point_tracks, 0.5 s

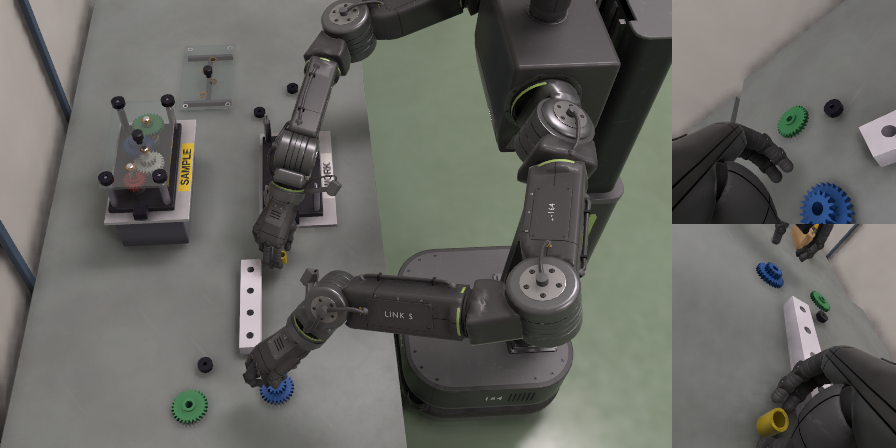R -100 56 1394, 0 60 80, -45 72 -54, 29, tips 13 19 105, 20 60 105, 6 60 105, -8 34 55, -18 33 50. L -97 235 1202, 0 60 80, 92 -31 24, 45, tips 12 -10 104, 20 -68 105, 5 -68 106, -8 -34 56, -18 -33 50. Base. Camera 1173, 0 -60 -80
0: (276.9, 213.8, 1.298)
1: (287.4, 243.7, 1.407)
2: (274.7, 263.1, 1.381)
3: (0.013, 0.019, 0.105)
4: (0.020, 0.060, 0.105)
5: (0.006, 0.060, 0.105)
6: (-0.008, 0.034, 0.055)
7: (-0.018, 0.033, 0.050)
10: (268.9, 333.5, 1.106)
11: (293.2, 362.2, 1.210)
12: (254.9, 376.9, 1.194)
13: (0.012, -0.010, 0.104)
14: (0.020, -0.068, 0.105)
15: (0.005, -0.068, 0.106)
16: (-0.008, -0.034, 0.056)
17: (-0.018, -0.033, 0.050)
base: (0.000, 0.000, 0.000)

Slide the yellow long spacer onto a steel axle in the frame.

0: (276.2, 213.9, 1.298)
1: (284.8, 247.1, 1.402)
2: (275.7, 259.5, 1.385)
3: (0.013, 0.028, 0.105)
4: (0.020, 0.051, 0.105)
5: (0.006, 0.051, 0.105)
10: (268.9, 333.5, 1.106)
11: (293.3, 362.2, 1.210)
12: (254.8, 376.9, 1.194)
17: (-0.017, -0.032, 0.050)
